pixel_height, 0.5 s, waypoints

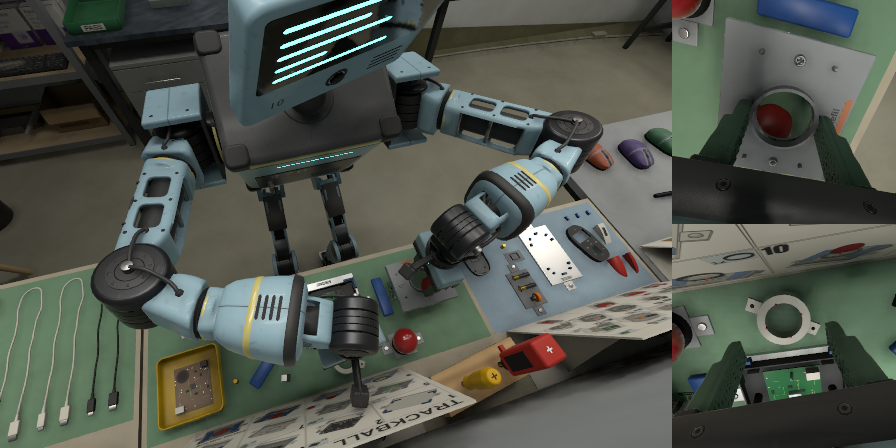R 37 663 111, 0 100 0, -94 0 -35, 72. L 211 658 267, -3 100 1, -28 -2 96, 57. Base. Camera 727, 2 85 52, 100 -3 0

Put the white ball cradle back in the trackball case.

R345358017500499500500 L422277068500500500488 B500500500
